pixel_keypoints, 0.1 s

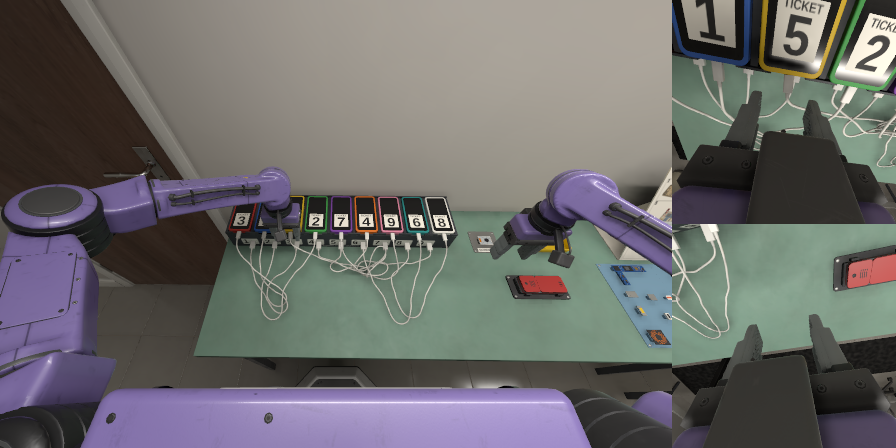R 415 68 602, 0 57 82, 100 1 -1, 57. L -144 33 745, 0 57 82, 100 1 -1, 51. Base. Head 0 55. Camera 1544, 0 -57 -82

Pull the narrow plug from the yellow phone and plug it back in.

R705498501 L443476508460513507443513507 B500500500
